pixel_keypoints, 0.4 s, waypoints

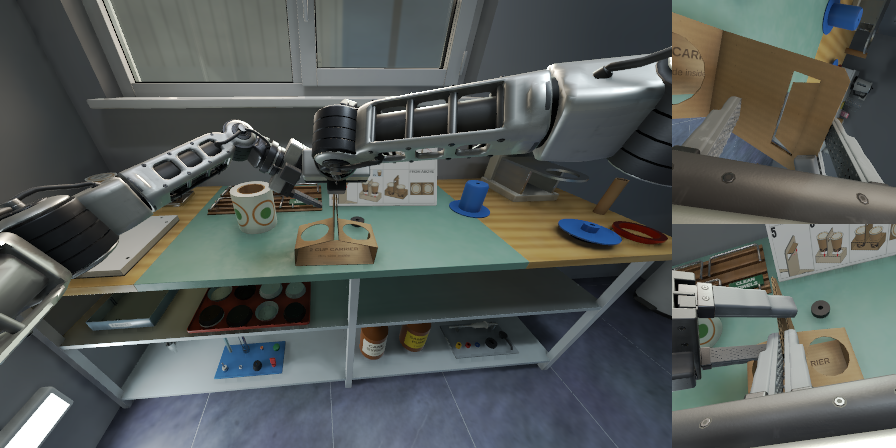R -2 -94 485, -2 5 100, 100 -1 2, 4. L -22 -85 531, 82 38 43, 54 -76 -36, 81. Base. Head 4 32. Camera 1207, 0 -85 -53

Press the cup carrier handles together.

R499416516495440512503440512 L444415511500426514480473508 B500500500
